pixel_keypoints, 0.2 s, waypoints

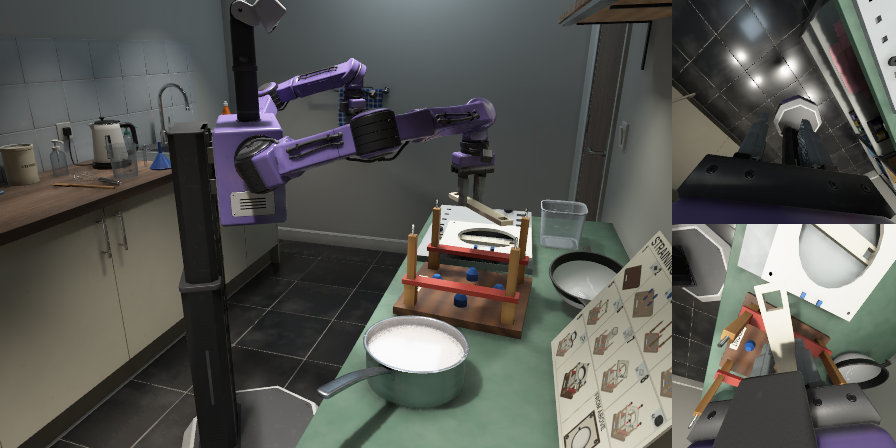R 342 -61 1281, 2 94 33, 96 -10 24, 31. L 62 -316 1765, 2 94 33, 40 30 -87, 42. Base. Camera 578, -2 -95 -32

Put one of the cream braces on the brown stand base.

R650388464643460469651460460 L516313500 B500500500
